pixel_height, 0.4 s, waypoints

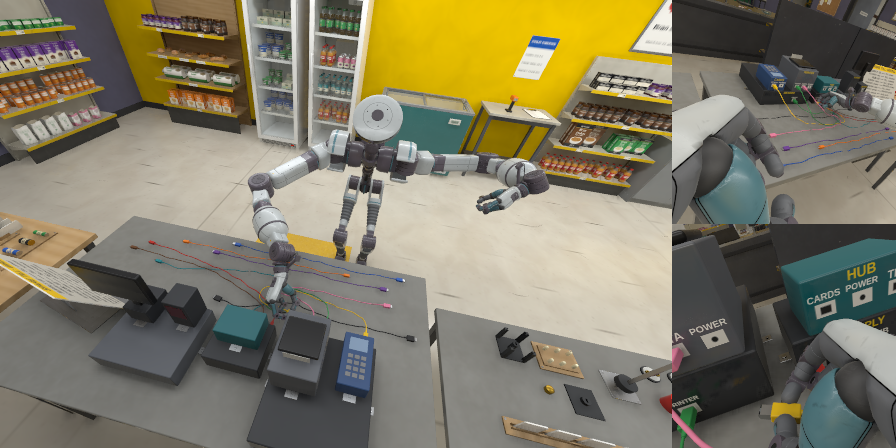R -98 966 519, 54 70 -46, -65 0 -76, 3, tips 25 41 133, 27 72 135, 9 55 80. L 701 667 929, -68 65 35, 45 -1 89, 10, tips 24 -36 133, 26 -80 135, 9 -55 93. Base. Camera 1013, 6 67 74, 100 -9 0

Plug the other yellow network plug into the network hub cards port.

R288312052500506500497t501513494i502488494m500501498 L476204346500500500499t500500500i500500500m500500499 B500500500
